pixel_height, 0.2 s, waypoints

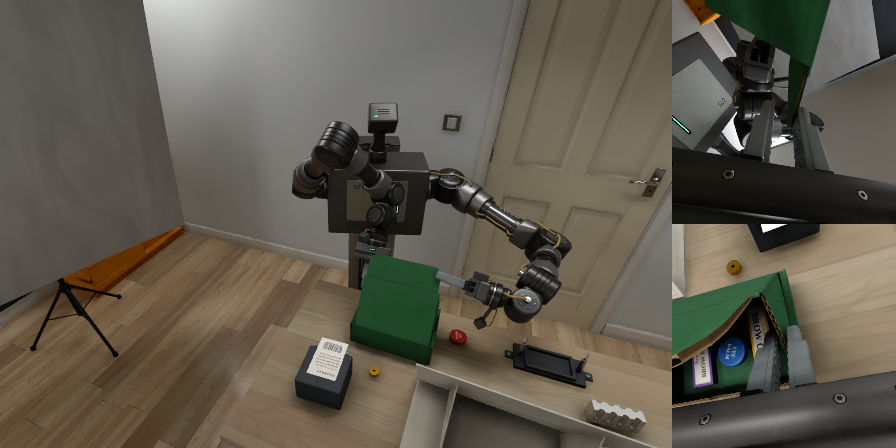R 84 737 787, -23 75 -61, -92 3 39, 9. L 279 650 725, -89 -9 45, -28 -65 -70, 19. Base. Camera 871, -1 55 84, 100 1 0

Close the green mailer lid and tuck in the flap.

R366284133500500500507 L439275220500500500481 B500500500
